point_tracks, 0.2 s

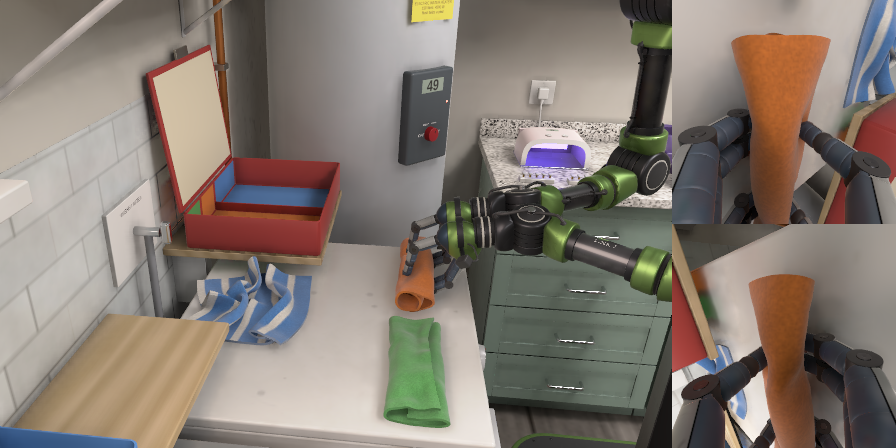R 176 64 1264, -67 63 39, 73 66 19, 17, tips 0 -17 144, 12 16 145, -12 18 146. L 161 105 1169, -67 63 39, -73 -65 -20, 25, tips 0 21 145, 12 -20 146, -12 -21 146. Base. Camera 628, 1 -91 -42
0: (458.9, 217.2, 1.217)
1: (410.8, 246.9, 1.260)
2: (423.0, 258.1, 1.267)
3: (0.000, -0.017, 0.144)
4: (0.012, 0.016, 0.145)
5: (-0.012, 0.018, 0.146)
10: (461.2, 238.3, 1.121)
11: (407.8, 268.6, 1.164)
12: (423.8, 282.9, 1.173)
13: (0.000, 0.021, 0.145)
14: (0.012, -0.020, 0.146)
15: (-0.012, -0.021, 0.146)
base: (0.000, 0.000, 0.000)

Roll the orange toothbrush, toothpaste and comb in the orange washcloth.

0: (461.2, 219.0, 1.217)
1: (415.5, 250.9, 1.262)
2: (422.9, 257.7, 1.267)
3: (0.000, -0.015, 0.143)
4: (0.012, 0.014, 0.145)
5: (-0.012, 0.015, 0.145)
10: (463.7, 240.3, 1.122)
11: (412.8, 272.8, 1.167)
12: (423.6, 282.4, 1.173)
13: (0.000, 0.017, 0.143)
14: (0.012, -0.018, 0.145)
15: (-0.012, -0.017, 0.145)
